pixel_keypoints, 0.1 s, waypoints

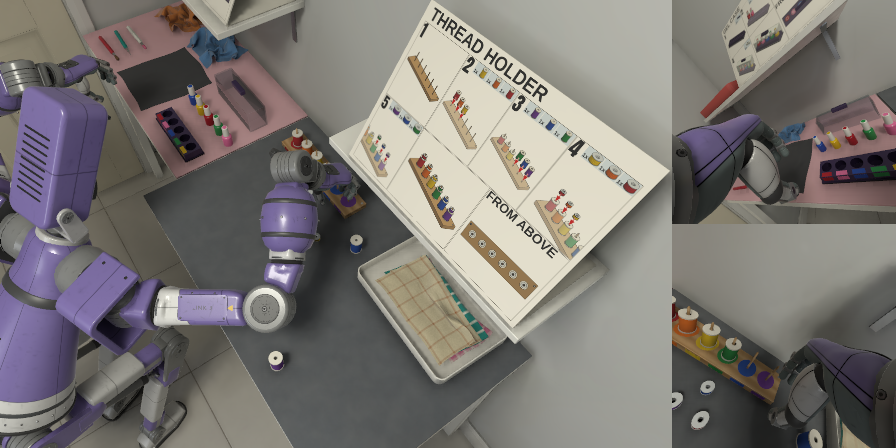R -7 -72 1237, 3 54 84, 83 -48 29, 44, tips 15 17 125, 21 76 126, 4 76 125, -13 77 122. L -598 -351 1301, 16 28 95, -44 88 -18, 40, tips 15 -19 124, 21 -74 126, 4 -74 125, -13 -74 122. Base. Camera 1081, 0 -56 -83

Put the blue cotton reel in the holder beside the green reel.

R510441480497497480522476482t500500500i500499500m500499500r500500500 L240257501265310501275285500t500500500i500501500m500501500r500500500 B500500500
